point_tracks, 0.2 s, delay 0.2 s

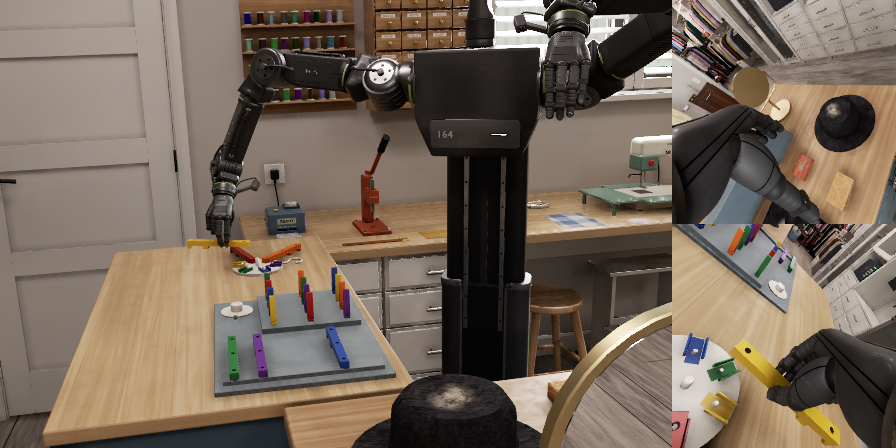R -282 43 1802, 0 98 22, -6 22 -97, 11, tips 13 29 105, 18 54 107, 3 53 107, -8 34 56, -18 33 50. L 334 -175 1074, 4 97 24, 33 -24 91, 81, tips 13 10 103, 18 -89 104, 3 -90 105, -11 -90 102, -24 -88 86. Base. Camera 557, -4 -97 -24
0: (223.6, 193.8, 1.776)
1: (226.4, 238.5, 1.817)
2: (223.8, 241.4, 1.786)
3: (0.013, 0.029, 0.105)
4: (0.018, 0.054, 0.107)
5: (0.003, 0.053, 0.107)
6: (-0.008, 0.034, 0.056)
7: (-0.018, 0.033, 0.050)
10: (557.4, 26.5, 1.044)
11: (555.6, 105.1, 1.120)
12: (552.5, 111.3, 1.028)
13: (0.013, 0.010, 0.103)
14: (0.018, -0.089, 0.104)
15: (0.003, -0.090, 0.105)
16: (-0.011, -0.090, 0.102)
17: (-0.024, -0.088, 0.086)
base: (0.000, 0.000, 0.000)

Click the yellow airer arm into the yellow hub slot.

0: (220.1, 208.9, 1.813)
1: (221.6, 252.8, 1.850)
2: (220.5, 254.8, 1.831)
3: (0.013, 0.042, 0.101)
4: (0.018, 0.048, 0.106)
5: (0.003, 0.046, 0.105)
7: (-0.017, 0.033, 0.050)
10: (557.6, 26.8, 1.044)
11: (555.8, 105.5, 1.119)
12: (552.8, 111.7, 1.027)
